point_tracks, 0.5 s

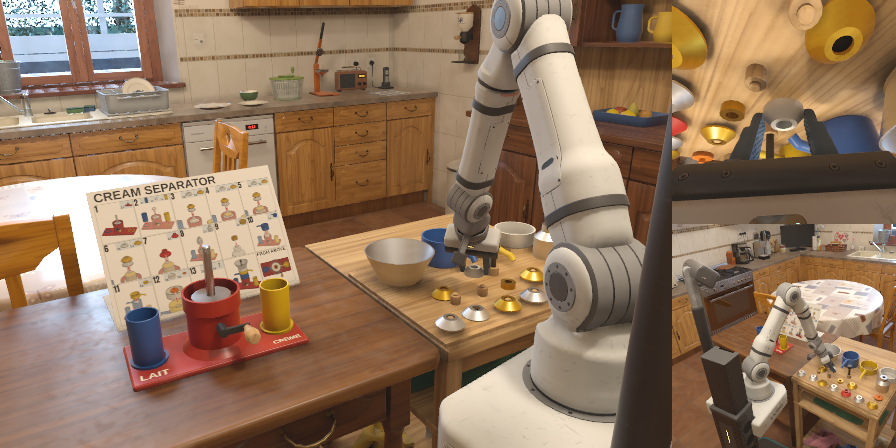R 314 98 1253, 23 65 73, -92 -11 39, 42. Base. Camera 582, -3 -94 -33
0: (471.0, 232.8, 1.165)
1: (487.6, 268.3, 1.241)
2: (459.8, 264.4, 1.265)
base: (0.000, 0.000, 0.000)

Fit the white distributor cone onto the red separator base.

0: (422.4, 217.8, 1.112)
1: (442.7, 256.4, 1.185)
2: (418.6, 252.4, 1.210)
